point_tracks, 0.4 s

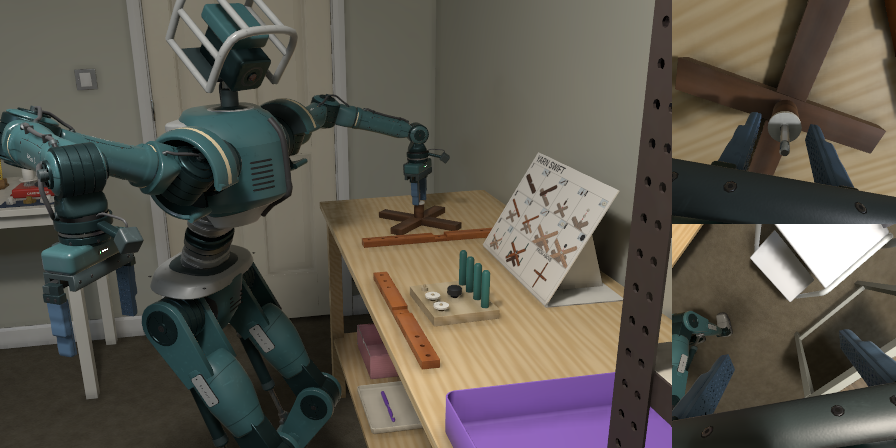R -309 133 877, 3 95 31, -36 30 -89, 110. L 264 -80 2117, 7 95 31, -50 30 -81, 48. Base. Camera 659, -3 -95 -31
0: (85.5, 237.7, 0.840)
1: (130.0, 304.3, 0.934)
2: (63.2, 347.2, 0.819)
10: (417.1, 160.7, 2.080)
11: (414.1, 200.7, 2.089)
12: (422.6, 194.9, 2.145)
base: (0.000, 0.000, 0.000)

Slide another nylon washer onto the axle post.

0: (85.4, 237.8, 0.840)
1: (130.0, 304.3, 0.934)
2: (63.2, 347.2, 0.819)
10: (418.0, 151.5, 2.026)
11: (413.6, 192.6, 2.037)
12: (424.8, 187.1, 2.088)
